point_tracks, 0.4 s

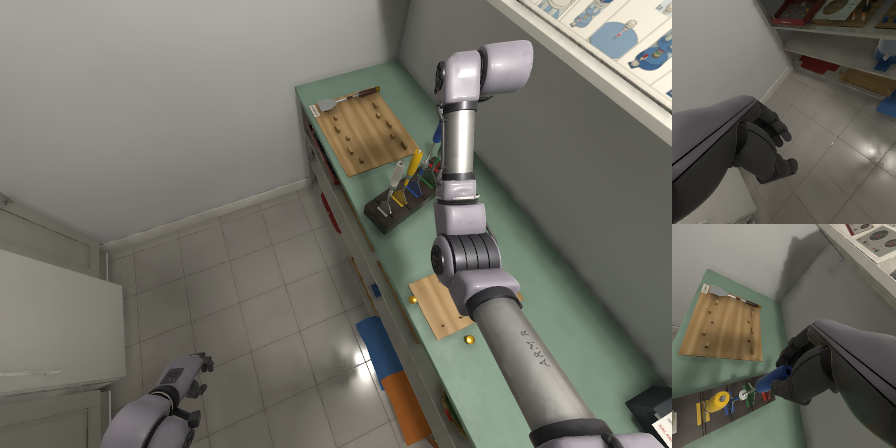R 273 -264 641, 4 42 91, 13 -90 41, 18, tips 15 30 124, 22 62 125, 5 62 125, -12 42 56, -28 40 51. L -339 398 672, 3 62 79, 7 78 -62, 26, tips 15 -26 124, 22 -68 126, 5 -68 126, -11 -40 66, -27 -38 59. Base. Camera 851, 0 -44 -90
0: (465.5, 69.8, 0.533)
1: (445.6, 121.9, 0.633)
2: (444.9, 110.7, 0.649)
3: (0.015, 0.030, 0.124)
4: (0.022, 0.062, 0.125)
5: (0.005, 0.062, 0.125)
6: (-0.012, 0.042, 0.056)
7: (-0.028, 0.040, 0.051)
10: (181.3, 368.7, 0.577)
11: (202.0, 387.3, 0.658)
12: (206.3, 366.7, 0.686)
13: (0.015, -0.026, 0.124)
14: (0.022, -0.068, 0.126)
15: (0.005, -0.068, 0.126)
16: (-0.011, -0.040, 0.066)
17: (-0.027, -0.038, 0.059)
base: (0.000, 0.000, 0.000)

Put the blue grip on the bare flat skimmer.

0: (460.9, 80.3, 0.554)
1: (442.3, 126.8, 0.658)
2: (441.9, 120.1, 0.668)
3: (0.017, 0.047, 0.119)
4: (0.021, 0.055, 0.122)
5: (0.005, 0.052, 0.121)
7: (-0.027, 0.040, 0.051)
10: (181.3, 368.7, 0.577)
11: (202.0, 387.4, 0.657)
12: (206.3, 366.6, 0.686)
14: (0.023, -0.068, 0.126)
16: (-0.012, -0.040, 0.065)
